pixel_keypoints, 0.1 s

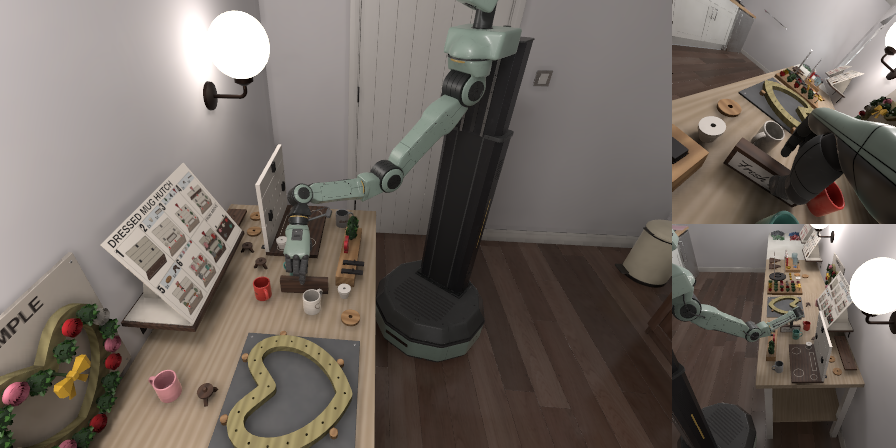R -107 167 1180, 0 89 45, -6 45 -89, 21, tips 20 28 148, 20 84 150, 8 52 89, -13 48 80. Base. Camera 896, -1 -81 -58

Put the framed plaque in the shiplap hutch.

R465529503469570507466582500t500500500i500500500m500500500r500500499 B500500500
